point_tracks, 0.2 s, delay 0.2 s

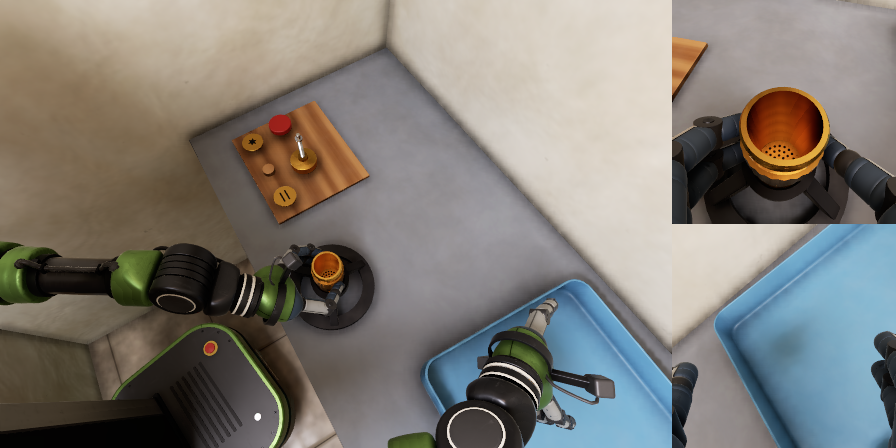R 295 187 502, 71 19 68, -6 98 -21, 126, tips 0 -75 146, 12 74 147, -12 74 147. L -17 85 640, 65 -18 74, 60 72 -35, 47, tips 0 31 144, 12 -33 146, -12 -33 146. Base. Camera 1522, -5 -41 -91
0: (520.3, 367.1, 0.420)
1: (548.7, 305.3, 0.517)
2: (556.2, 418.8, 0.486)
3: (0.000, -0.075, 0.146)
4: (0.012, 0.074, 0.147)
5: (-0.012, 0.074, 0.147)
10: (271.3, 294.3, 0.551)
11: (336.7, 286.9, 0.628)
12: (313.8, 257.4, 0.652)
13: (0.000, 0.031, 0.144)
14: (0.012, -0.033, 0.146)
15: (-0.012, -0.033, 0.146)
base: (0.000, 0.000, 0.000)

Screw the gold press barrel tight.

0: (520.6, 366.4, 0.420)
1: (548.8, 305.0, 0.518)
2: (556.4, 418.3, 0.487)
10: (263.9, 263.9, 0.580)
11: (327.4, 286.2, 0.638)
12: (324.9, 257.6, 0.660)
13: (0.000, -0.010, 0.123)
14: (0.012, 0.004, 0.133)
15: (-0.012, 0.003, 0.134)
